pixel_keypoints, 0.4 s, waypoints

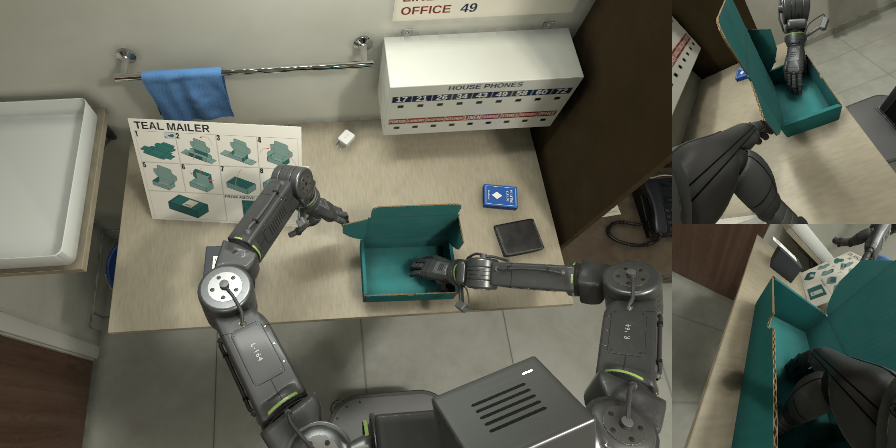R 244 150 1276, 4 40 92, -88 -42 22, 81, tips 13 -7 103, 18 89 104, 3 89 105, -11 90 102, -23 87 86. L -43 24 1182, -25 65 72, -90 12 -42, 81, tips 13 31 89, 17 -110 89, 3 -111 91, -10 -111 88, -26 -104 71. Base. Camera 2052, -1 -39 -92

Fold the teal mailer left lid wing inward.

R597564510610600506575575509t495495497i500500500m499506501r500500500l500502500 L503498483472551486507534492t500500500i501500500m500500500r500500500l500499499 B500500500
